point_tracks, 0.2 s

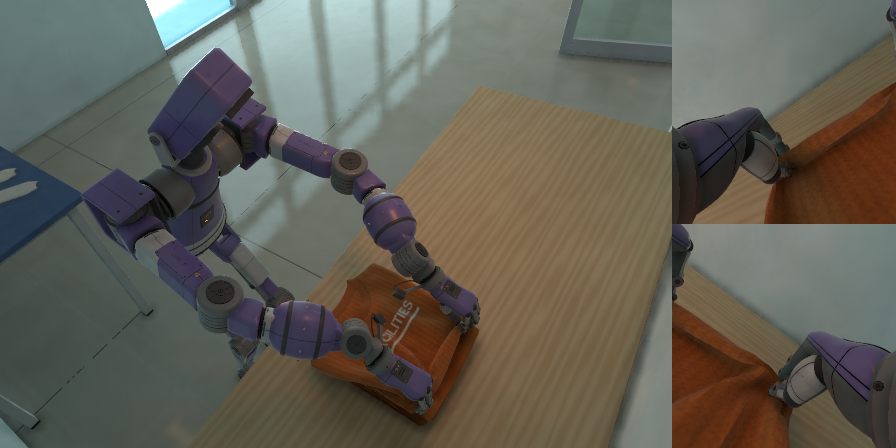R 192 386 1043, 32 73 61, 78 16 -60, 1, tips 23 33 124, 21 52 126, 3 47 125, -12 47 121. L 310 250 1149, 32 73 61, -78 -16 60, 3, tips 10 -33 125, 21 -50 126, 4 -52 128, -14 -51 123. Base. Camera 1134, -10 -66 -74
0: (409.4, 367.8, 0.971)
1: (417.2, 395.3, 1.050)
2: (425.9, 398.9, 1.037)
3: (0.023, 0.033, 0.124)
4: (0.021, 0.052, 0.126)
5: (0.003, 0.047, 0.125)
6: (-0.012, 0.047, 0.121)
10: (454.0, 293.9, 1.076)
11: (457.5, 323.8, 1.156)
12: (466.6, 326.6, 1.142)
13: (0.010, -0.033, 0.125)
14: (0.021, -0.050, 0.126)
15: (0.004, -0.052, 0.128)
16: (-0.014, -0.051, 0.123)
base: (0.000, 0.000, 0.000)

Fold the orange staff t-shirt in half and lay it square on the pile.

0: (410.1, 369.8, 0.974)
1: (418.1, 397.3, 1.052)
2: (426.2, 400.8, 1.040)
3: (0.021, 0.074, 0.103)
4: (0.017, 0.024, 0.111)
5: (0.006, 0.034, 0.118)
6: (-0.012, 0.047, 0.122)
10: (454.4, 295.4, 1.079)
11: (458.7, 325.3, 1.158)
12: (466.4, 327.7, 1.146)
13: (0.020, -0.077, 0.102)
14: (0.018, -0.025, 0.113)
15: (0.005, -0.034, 0.118)
16: (-0.013, -0.047, 0.122)
